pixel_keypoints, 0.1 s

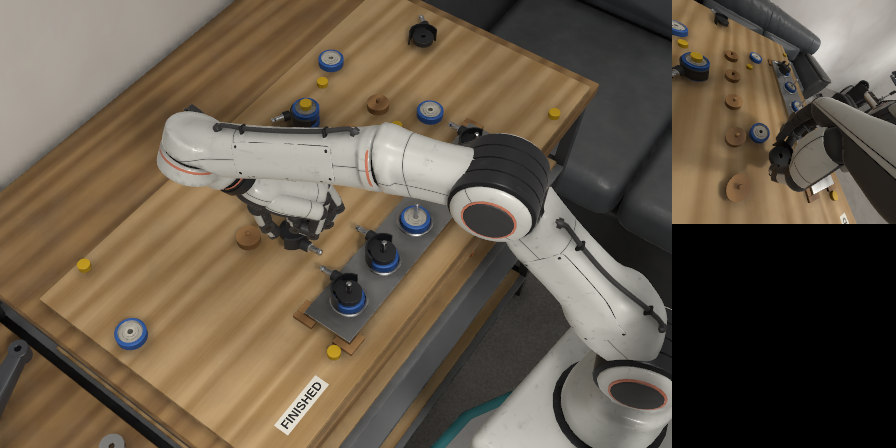R -69 1 1364, 0 58 82, 96 -23 17, 43, tips 22 34 177, 33 98 178, 9 99 178, -14 58 84, -30 58 76. Base. Camera 1190, -1 -58 -82

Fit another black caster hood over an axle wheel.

R465416496454495495481477498t501515497i499493499m499493498r500501497l500501498
